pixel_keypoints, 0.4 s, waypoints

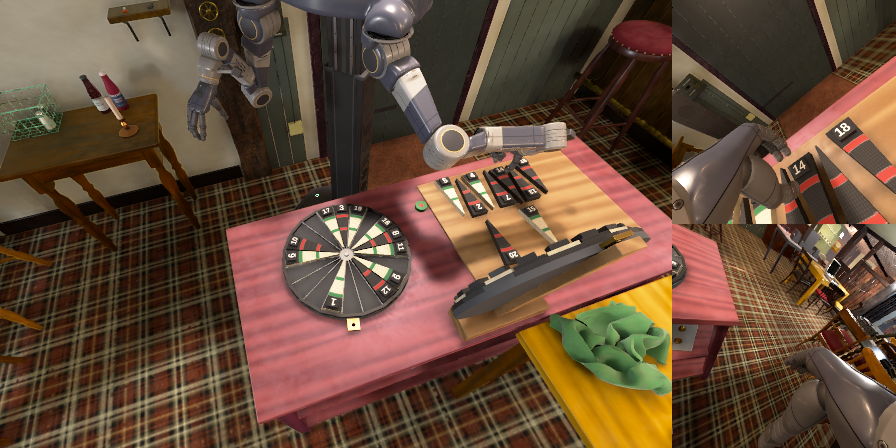R -402 -321 1100, 3 58 82, -50 72 -49, 96, tips 15 -12 123, 21 106 124, 4 106 125, -13 107 122, -28 104 102. L 561 -203 1122, 2 58 82, 28 78 -56, 37, tips 15 -21 125, 24 -72 125, 6 -72 125, -10 -40 66, -21 -39 59. Base. Camera 887, -3 -58 -82

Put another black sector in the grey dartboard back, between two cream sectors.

R365305500 L680368510670419507659400511t499500500i500500500m500500500r500500500l500500500 B500500500
